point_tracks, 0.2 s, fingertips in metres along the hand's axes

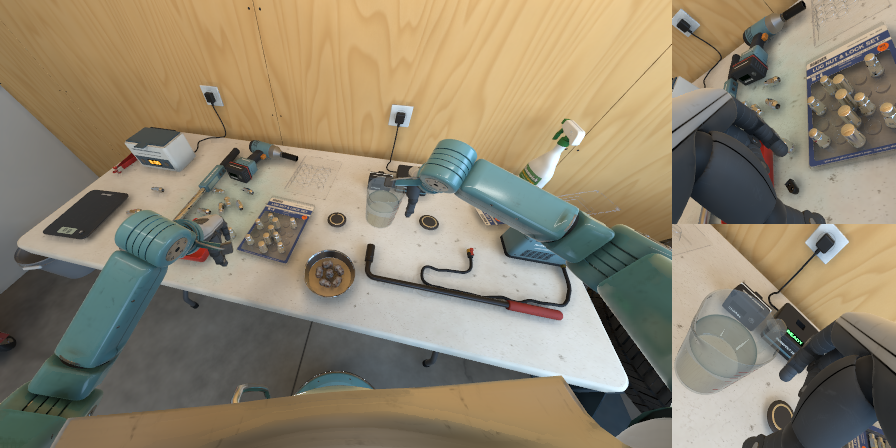R 192 -58 590, 0 61 79, 23 -77 60, 39, tips 15 9 124, 15 82 125, 6 44 74. L -273 60 553, 0 62 78, 19 77 -61, 39, tips 15 -9 124, 15 -83 125, 6 -44 74. Base. Head -4 52. Camera 637, 0 -62 -79
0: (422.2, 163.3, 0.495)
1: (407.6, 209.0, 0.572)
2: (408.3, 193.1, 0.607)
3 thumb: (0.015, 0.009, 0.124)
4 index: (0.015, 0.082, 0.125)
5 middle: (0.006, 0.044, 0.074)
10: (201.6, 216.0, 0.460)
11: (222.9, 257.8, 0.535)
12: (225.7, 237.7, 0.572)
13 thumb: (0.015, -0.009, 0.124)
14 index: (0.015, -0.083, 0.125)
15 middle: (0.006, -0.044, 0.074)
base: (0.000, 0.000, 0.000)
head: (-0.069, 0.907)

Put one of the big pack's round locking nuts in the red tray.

0: (446.8, 159.7, 0.480)
1: (427.0, 204.8, 0.562)
2: (429.4, 193.6, 0.586)
3 thumb: (0.015, 0.020, 0.124)
4 index: (0.015, 0.070, 0.125)
5 middle: (0.007, 0.043, 0.075)
10: (222.8, 214.8, 0.512)
11: (240.4, 249.9, 0.594)
12: (240.4, 236.9, 0.620)
13 thumb: (0.015, -0.021, 0.124)
14 index: (0.015, -0.071, 0.125)
15 middle: (0.007, -0.043, 0.075)
